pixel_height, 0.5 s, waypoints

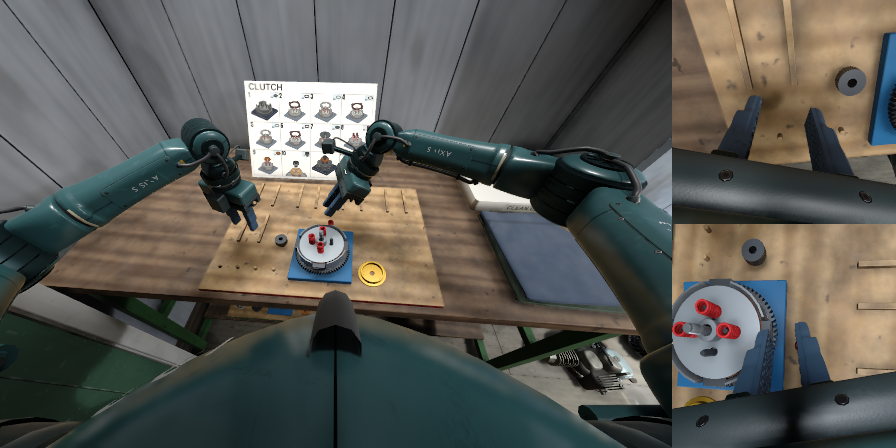R -17 394 401, -55 83 -9, -15 0 99, 22. L -221 404 360, 1 100 0, 91 -1 -41, 42. Base. Head 0 49. Camera 500, 0 75 66, 100 0 0

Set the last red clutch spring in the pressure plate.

R331211072501487500500 L243221096500500500500 B500500500 E500500
